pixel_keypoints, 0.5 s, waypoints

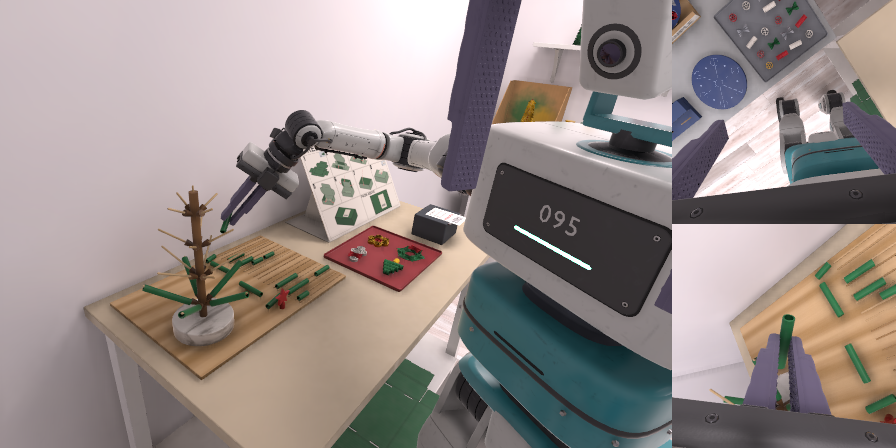R -237 -17 892, -66 67 33, 73 49 47, 11. L 114 -6 215, -8 90 43, -42 -42 80, 128. Base. Camera 581, 8 -90 -43

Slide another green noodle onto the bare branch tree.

R420431447380482452388488450 L799111499 B500500500
